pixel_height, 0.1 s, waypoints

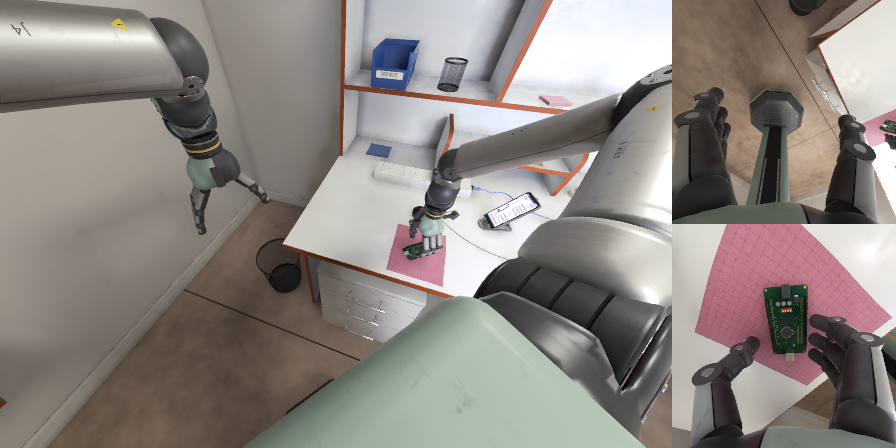R 281 607 460, 0 100 1, 31 1 -95, 57, tips 0 -38 145, 23 37 147, 0 36 147, -23 37 147. L -235 359 369, 0 100 0, 85 0 52, 126, tips 0 76 145, 23 -74 147, 0 -74 147, -23 -74 147. Base. Camera 650, 0 74 67, 100 0 0

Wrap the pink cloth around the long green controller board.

R413235043500501500483t500510500i500490500m500490500r500490500 L232208292500500500500 B500500500
